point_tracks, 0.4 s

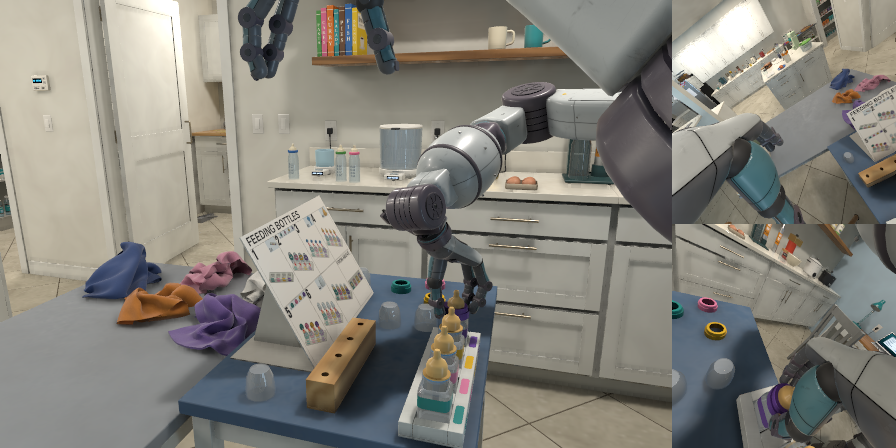R 243 166 1057, 2 97 25, 89 -13 43, 50, tips 21 22 153, 30 92 155, 6 93 154. L -14 -182 575, 2 97 25, 96 5 -28, 119, tips 22 14 152, 30 -130 154, 6 -130 154. Base. Camera 535, -2 -97 -25
0: (455.9, 248.1, 1.027)
1: (439.7, 307.6, 1.042)
2: (467.2, 300.8, 1.072)
3: (0.021, 0.022, 0.153)
4: (0.030, 0.092, 0.155)
5: (0.006, 0.093, 0.154)
10: (319.8, -59.7, 0.545)
11: (384.3, 57.3, 0.555)
12: (265.3, 61.8, 0.595)
13: (0.022, 0.014, 0.152)
14: (0.030, -0.130, 0.154)
15: (0.006, -0.130, 0.154)
base: (0.000, 0.000, 0.000)

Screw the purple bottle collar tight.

0: (456.6, 248.4, 1.028)
1: (442.6, 306.3, 1.050)
2: (465.9, 302.6, 1.066)
3: (0.022, 0.035, 0.151)
4: (0.030, 0.083, 0.153)
5: (0.006, 0.089, 0.154)
10: (319.9, -59.8, 0.545)
11: (384.4, 57.2, 0.555)
12: (265.4, 61.7, 0.594)
